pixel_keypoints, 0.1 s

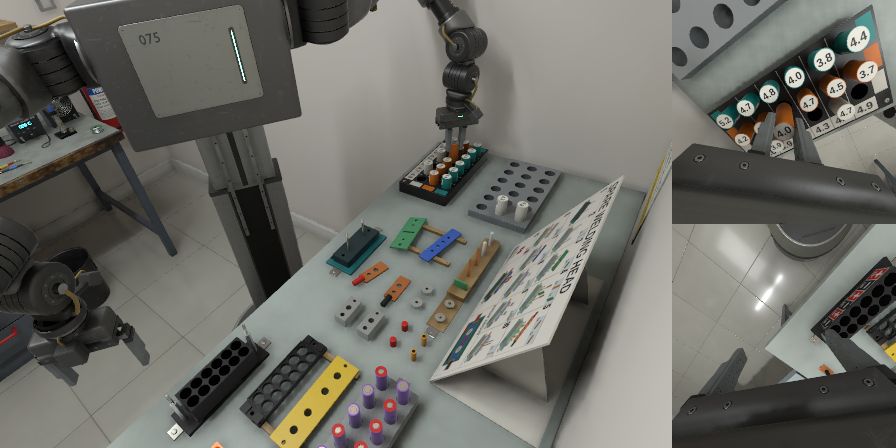R -391 245 670, 12 76 64, 96 -25 12, 110. L 354 -234 1172, 11 76 64, -99 16 -1, 25. Base. Camera 713, -12 -76 -64

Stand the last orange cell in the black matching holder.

R234650500 L620329502613386502619383502 B500500500
